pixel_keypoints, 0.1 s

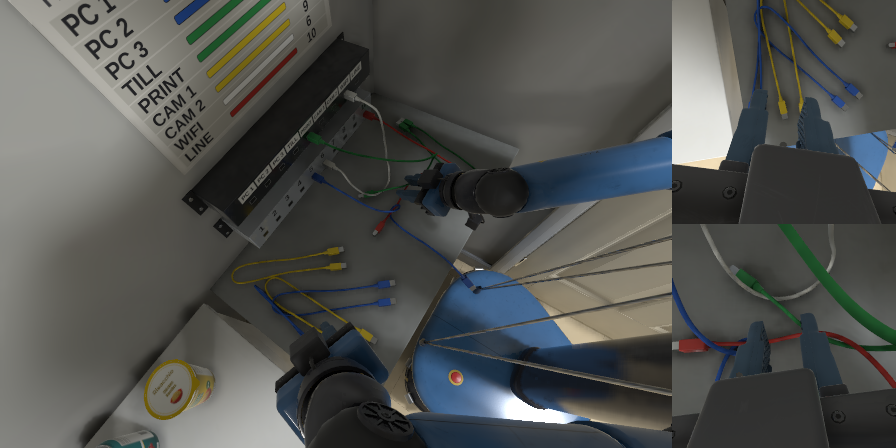R 160 -80 681, -46 -14 88, 52 -84 13, 28. L -22 152 386, -18 4 98, 79 -59 17, 28. Base. Camera 1464, -13 -42 -90

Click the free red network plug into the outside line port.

R611447506564457505575432505 L499748499 B500500500
